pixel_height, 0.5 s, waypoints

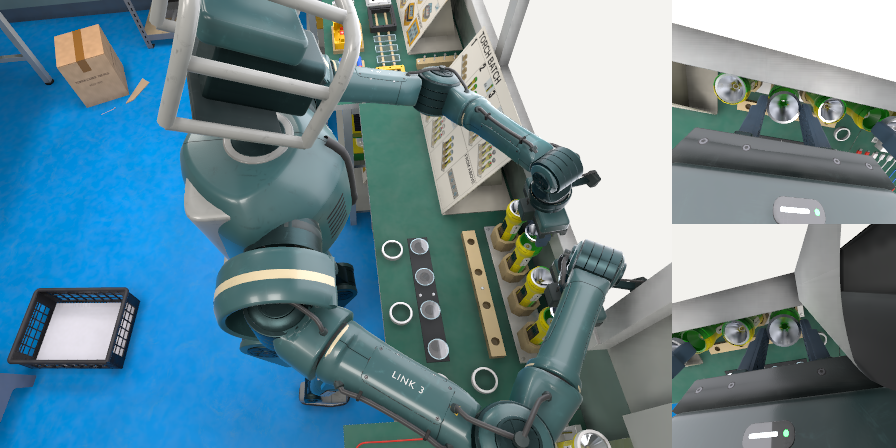R 373 798 275, 17 99 2, 6 1 -100, 45. L 366 798 447, 18 98 1, 5 0 -100, 45. Base. Camera 1007, -6 86 51, 100 7 0

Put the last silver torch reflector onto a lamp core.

R563310203500500500496 L536231205500500500497 B500500500
